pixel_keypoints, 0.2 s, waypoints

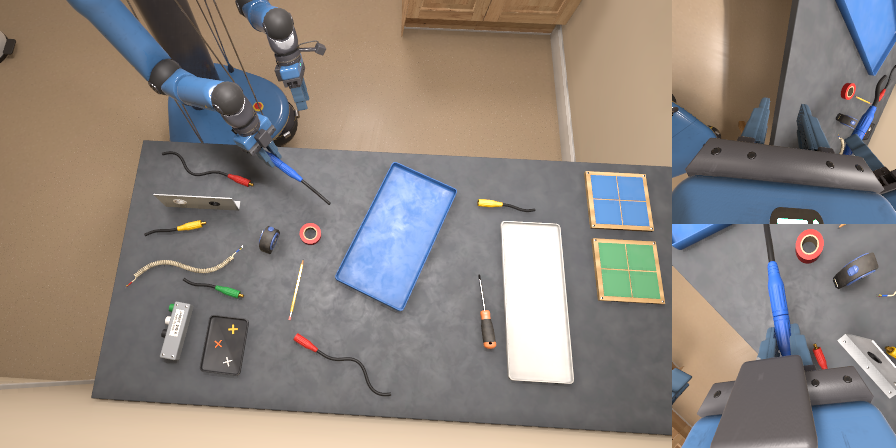R -173 -178 1252, 36 52 78, -60 77 -23, 20. L -95 -352 1323, 23 70 67, -6 70 -71, 40. Base. Camera 1297, -1 -30 -95

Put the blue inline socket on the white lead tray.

R415356500439397499434405502 L455257501466324500468308501 B522516501
